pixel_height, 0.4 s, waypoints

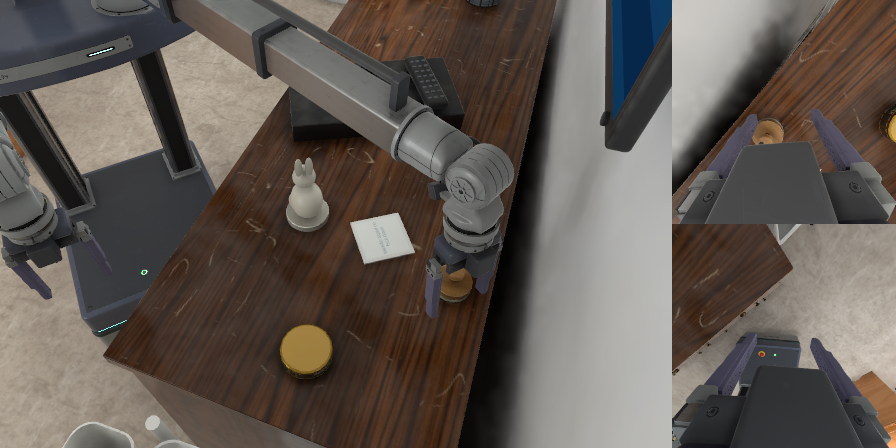R -407 677 407, 0 100 0, -89 0 -45, 80. L 181 675 374, 6 99 -12, -89 0 -45, 80. Camera 747, 0 80 61, 100 0 0

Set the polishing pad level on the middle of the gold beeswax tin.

R075279070 L459263072499500500500
